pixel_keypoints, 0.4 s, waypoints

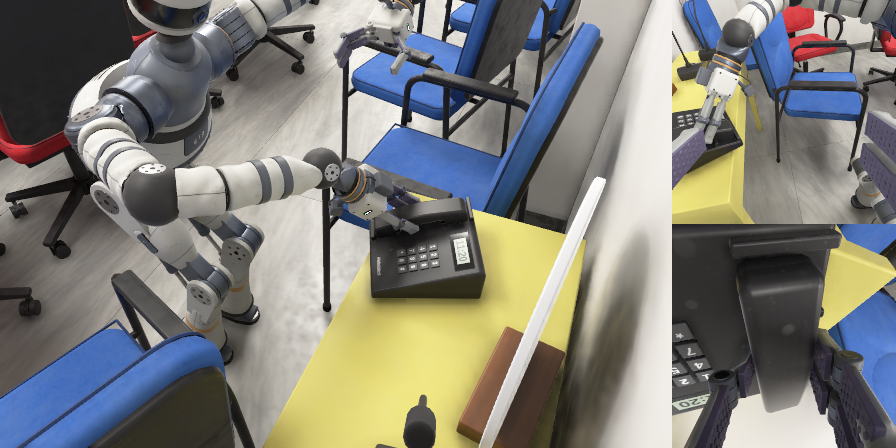R 138 -17 1076, 70 33 63, -6 -86 51, 43. L 59 -324 1149, -47 83 -31, -83 -30 46, 120. Camera 1552, -2 -71 -71

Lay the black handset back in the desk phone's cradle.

R530452501574517494568457508 L553202500
